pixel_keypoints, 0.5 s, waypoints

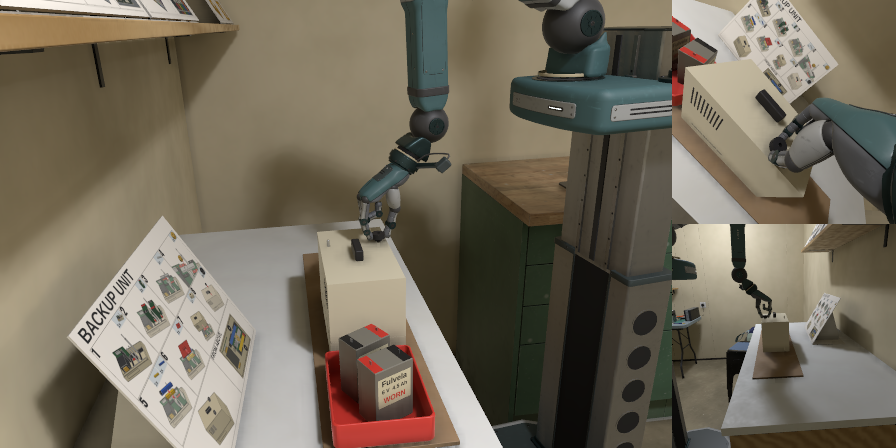R 86 17 1094, 5 94 35, -96 13 -24, 9, tips 16 32 124, 16 65 125, 7 45 63. Camera 587, -5 -94 -35

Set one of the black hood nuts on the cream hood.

R540425500550510501533514499t499495500i501505500m500500503
